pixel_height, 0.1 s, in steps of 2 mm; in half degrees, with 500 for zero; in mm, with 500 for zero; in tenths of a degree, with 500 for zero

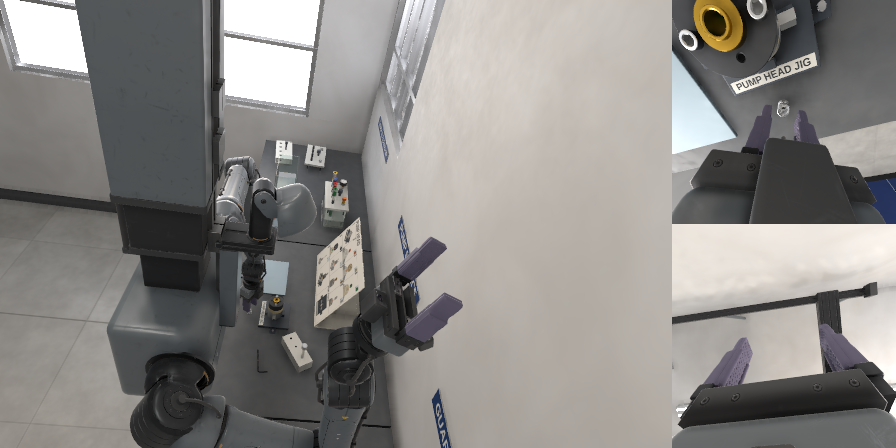R 200 368 390, 38 -92 1, 2 2 100, 94. L -109 1348 1116, 0 100 0, -49 0 -87, 34. Base. Camera 1398, 11 62 78, 99 -17 0

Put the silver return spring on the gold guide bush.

L249305022
